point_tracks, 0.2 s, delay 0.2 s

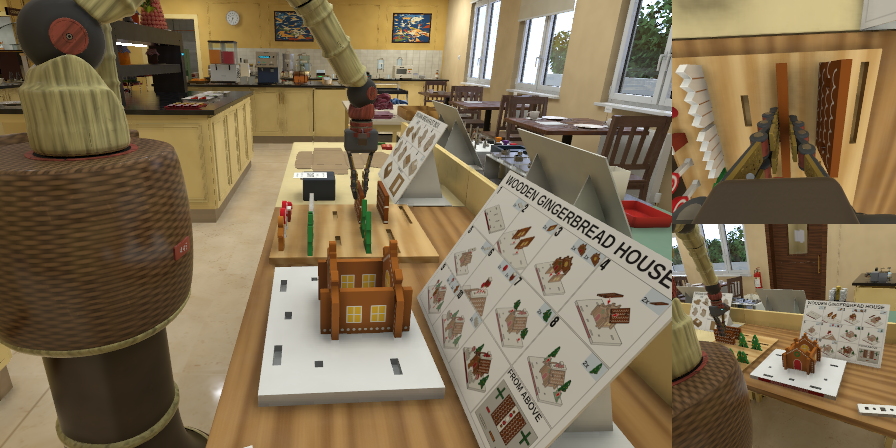R 69 -96 1263, -1 94 35, 100 -1 4, 11. Base. Camera 445, 1 -94 -35
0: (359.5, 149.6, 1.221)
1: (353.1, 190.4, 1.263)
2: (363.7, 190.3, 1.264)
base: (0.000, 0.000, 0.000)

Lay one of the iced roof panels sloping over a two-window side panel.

0: (360.5, 125.1, 1.190)
1: (355.4, 167.6, 1.233)
2: (362.4, 167.7, 1.234)
